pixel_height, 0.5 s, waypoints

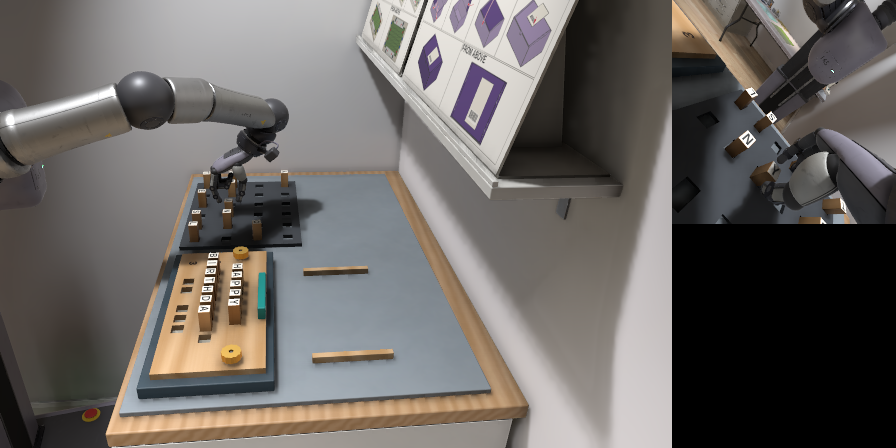R -218 492 1041, 0 100 0, -99 0 -12, 16, tips 12 19 104, 13 59 105, 6 36 62, -8 34 55. Base. Camera 552, 1 47 88, 100 -3 0

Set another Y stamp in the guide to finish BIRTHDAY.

R228201050500501500498t500502500i499497500m500500500r500500500 B500500500
